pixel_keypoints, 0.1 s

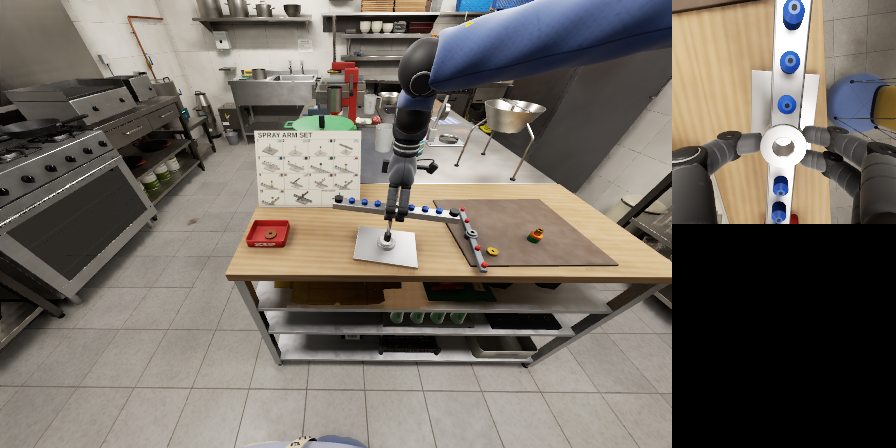R 168 -39 659, 0 76 65, -19 64 -75, 43, tips 0 -36 161, 15 30 160, -15 29 159. Base. Camera 1410, 0 -76 -65

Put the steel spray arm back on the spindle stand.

R562426507555474498555487515t500512496i500490497m500492497 B500500500
